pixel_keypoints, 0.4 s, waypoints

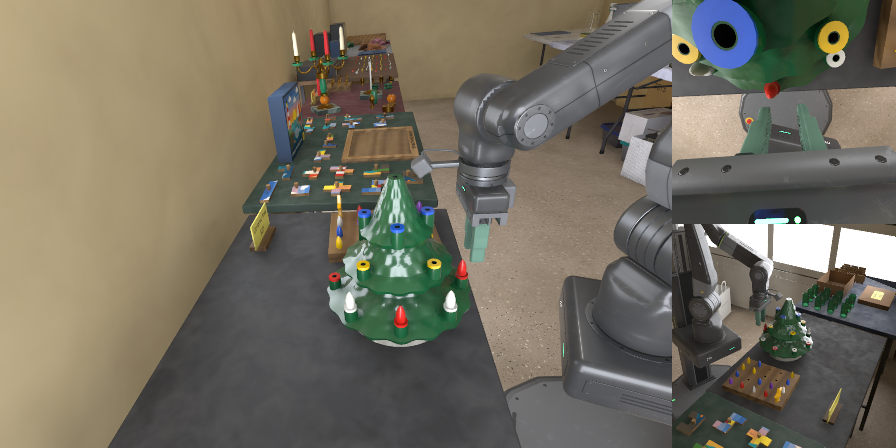R 222 38 608, 9 86 50, 6 -51 86, 28. Base. Camera 478, -9 -86 -50

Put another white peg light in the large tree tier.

R591375706595472694584457681 B500500500
